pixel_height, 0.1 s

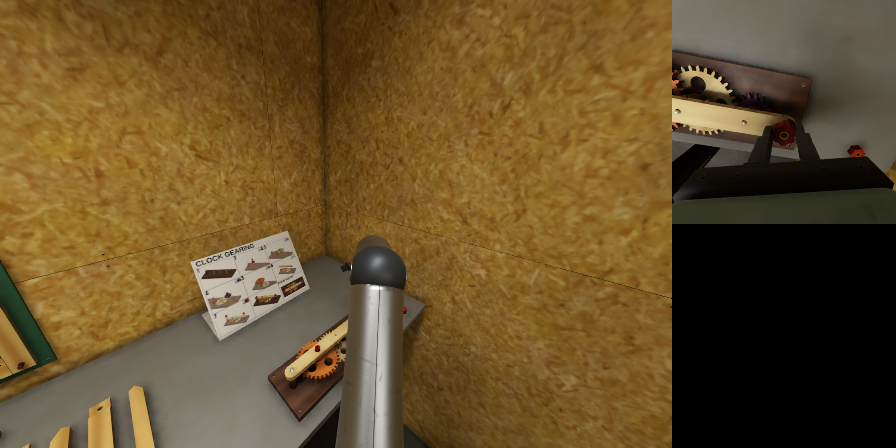R 106 578 674, 0 100 0, 48 0 88, 31. Base. Camera 671, 0 34 94, 100 0 0

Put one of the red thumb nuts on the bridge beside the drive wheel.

R363307092500555500495 B500500500
